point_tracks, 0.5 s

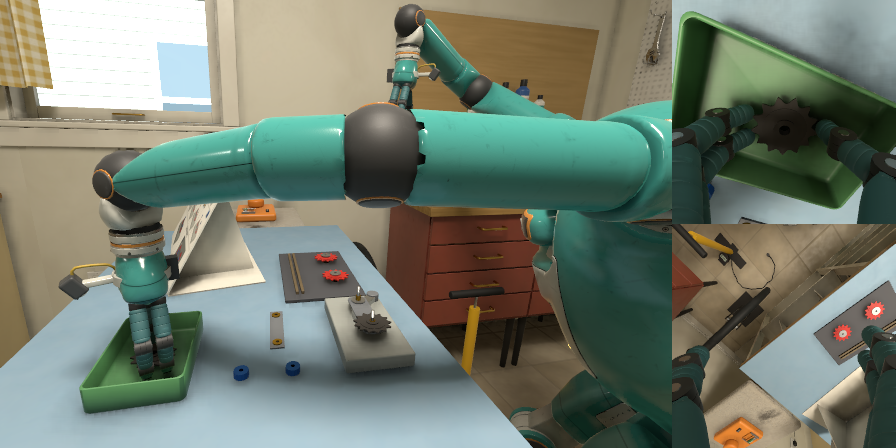R 168 -253 869, -3 97 26, -42 22 -88, 126, tips 0 -75 146, 12 74 147, -12 74 147. L -251 175 468, -2 96 26, -54 -23 81, 52, tips 0 36 145, 12 -33 146, -12 -33 146. Base. Camera 318, 3 -97 -26
0: (404.8, 72.8, 0.838)
1: (407.5, 124.6, 0.933)
2: (393.3, 122.7, 0.805)
3: (0.000, -0.075, 0.146)
4: (0.012, 0.074, 0.147)
5: (-0.012, 0.074, 0.147)
10: (141.3, 269.0, 0.437)
11: (149.4, 337.1, 0.497)
12: (155.4, 365.4, 0.439)
13: (0.000, 0.036, 0.145)
14: (0.012, -0.033, 0.146)
15: (-0.012, -0.033, 0.146)
base: (0.000, 0.000, 0.000)

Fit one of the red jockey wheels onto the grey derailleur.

0: (404.8, 72.8, 0.838)
1: (407.5, 124.5, 0.933)
2: (393.3, 122.6, 0.804)
10: (159.8, 233.1, 0.444)
11: (164.7, 302.6, 0.510)
12: (174.4, 330.5, 0.441)
13: (0.000, 0.041, 0.145)
14: (0.012, -0.041, 0.146)
15: (-0.012, -0.041, 0.146)
